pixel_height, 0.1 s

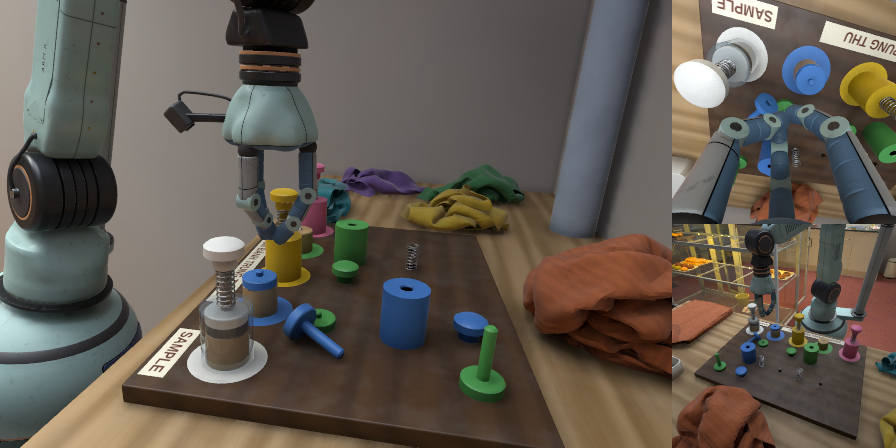R -64 157 462, 0 100 0, 44 0 90, 0, tips 0 -2 144, 9 5 148, -11 0 148. Base. Camera 297, 1 31 95, 100 -4 0

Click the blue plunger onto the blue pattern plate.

R281217152500500500500t500495502i495498497m506501497 B500500500
